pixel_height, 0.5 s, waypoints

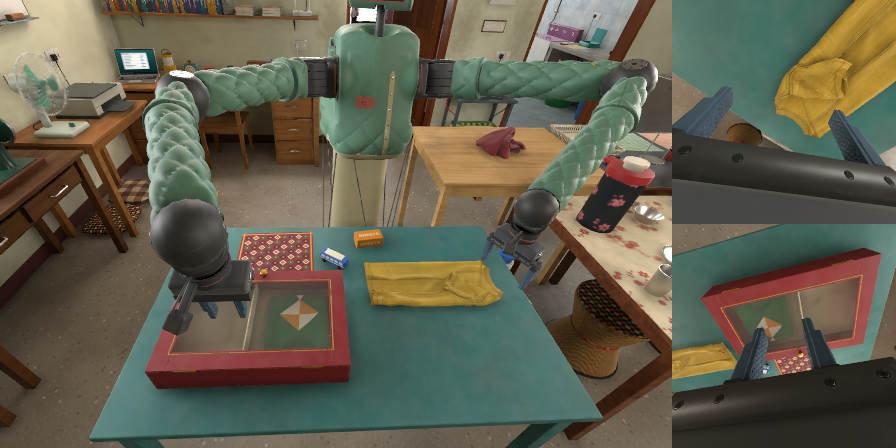R -175 471 334, 0 99 16, -100 0 -5, 40. L 477 630 593, 0 100 0, -52 0 85, 110. Base. Camera 813, 2 63 78, 100 -3 0

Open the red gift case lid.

R248264263487500499500 L502269183
